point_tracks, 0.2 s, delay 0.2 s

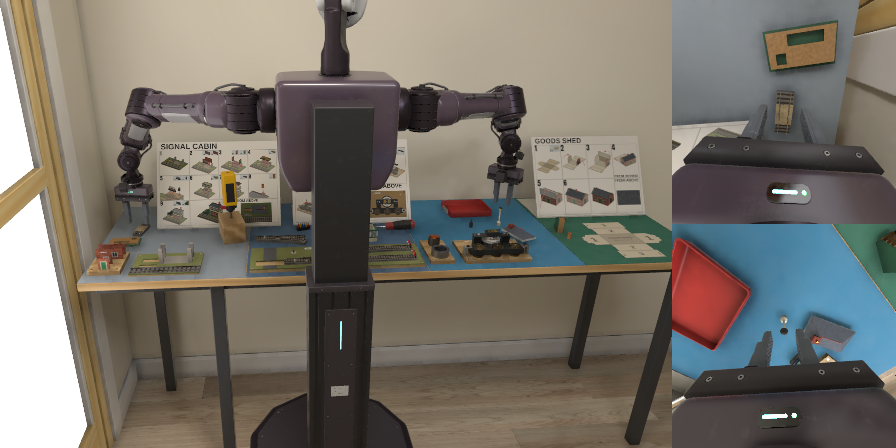R 579 -83 1971, -1 92 40, 78 26 -57, 33. L -657 -14 1873, -1 92 39, -100 -3 6, 48. Base. Camera 792, 1 -92 -40
0: (505.4, 166.2, 1.923)
1: (493.8, 197.4, 1.986)
2: (508.2, 200.9, 1.956)
10: (132.2, 184.5, 1.826)
11: (127.0, 218.4, 1.875)
12: (146.9, 219.1, 1.871)
base: (0.000, 0.000, 0.000)

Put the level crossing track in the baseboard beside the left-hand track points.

0: (503.4, 181.2, 1.944)
1: (492.0, 211.6, 2.006)
2: (506.2, 215.3, 1.976)
10: (133.2, 192.6, 1.839)
11: (128.0, 226.1, 1.887)
12: (147.7, 226.8, 1.884)
